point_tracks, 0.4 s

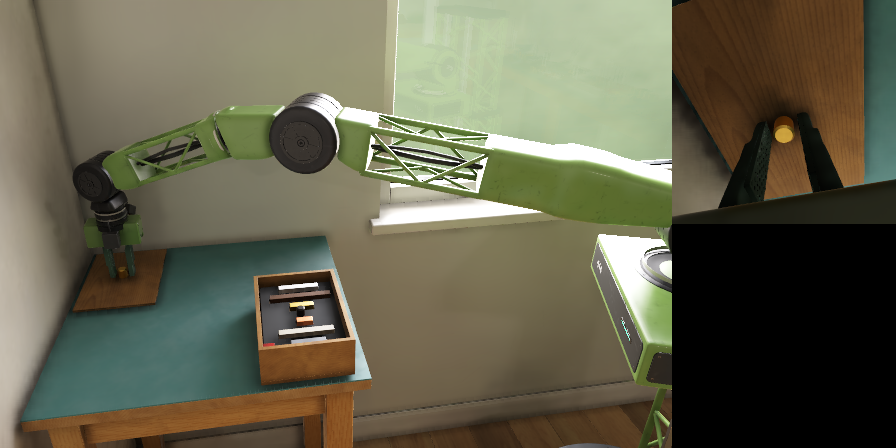R -483 116 1251, 0 89 45, 99 -8 15, 30. Base. Camera 681, 0 -89 -45
0: (112.8, 227.2, 1.197)
1: (111.0, 275.1, 1.247)
2: (134.0, 273.1, 1.255)
base: (0.000, 0.000, 0.000)

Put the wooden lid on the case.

0: (113.3, 228.9, 1.199)
1: (118.3, 276.0, 1.251)
2: (127.5, 275.2, 1.254)
